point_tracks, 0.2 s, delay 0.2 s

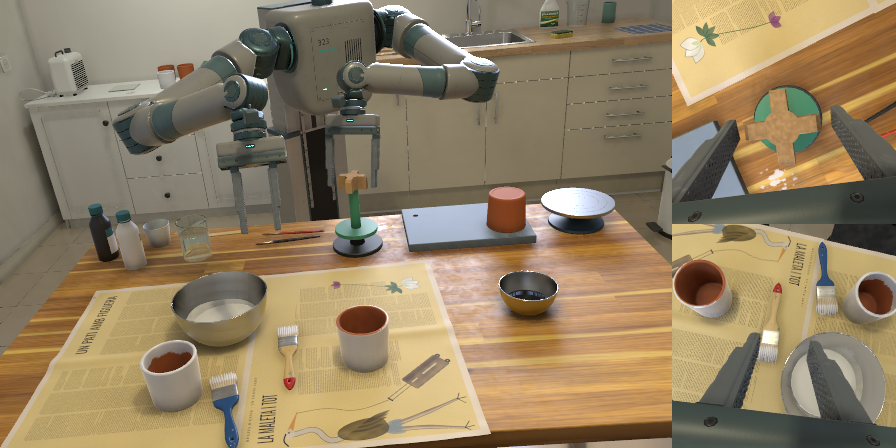R -144 4 1147, 13 99 -4, -99 12 -5, 52. L 41 -105 1499, 0 99 14, -95 -4 29, 100. Base. Camera 731, -9 -90 -43
0: (252.4, 163.5, 1.153)
1: (278.5, 222.8, 1.149)
2: (241.1, 227.4, 1.145)
10: (351.6, 132.7, 1.482)
11: (328.5, 180.5, 1.517)
12: (374.6, 181.6, 1.481)
base: (0.000, 0.000, 0.000)

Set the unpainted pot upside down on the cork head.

0: (252.4, 163.6, 1.153)
1: (278.5, 222.9, 1.149)
2: (241.2, 227.5, 1.146)
10: (351.9, 128.9, 1.482)
11: (328.9, 176.8, 1.516)
12: (375.0, 177.8, 1.481)
